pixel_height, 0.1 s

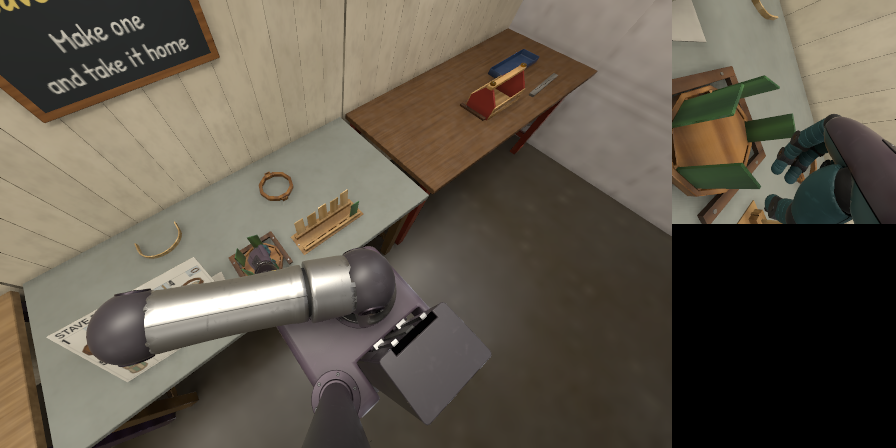R -242 873 319, 22 87 43, -84 -5 54, 19, tips 14 30 124, 22 63 125, 3 63 126, -10 40 66, -22 39 59. Base. Camera 1033, 0 88 47, 100 0 0

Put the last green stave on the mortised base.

R279249173499505500509t500495500i501505500m501505500r500500500l501500501
